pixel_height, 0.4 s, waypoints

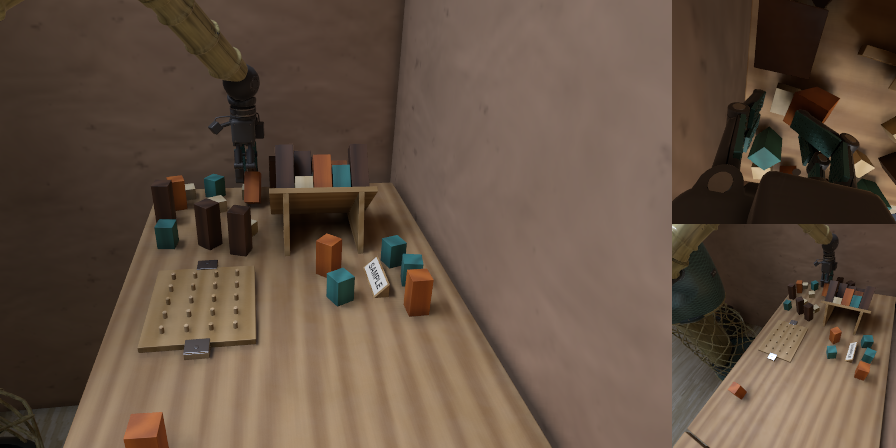R -217 518 1261, 0 100 1, 7 1 -100, 55. Base. Camera 591, 1 47 88, 100 -3 0

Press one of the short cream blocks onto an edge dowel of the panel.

R246162097500480500486 B500500500
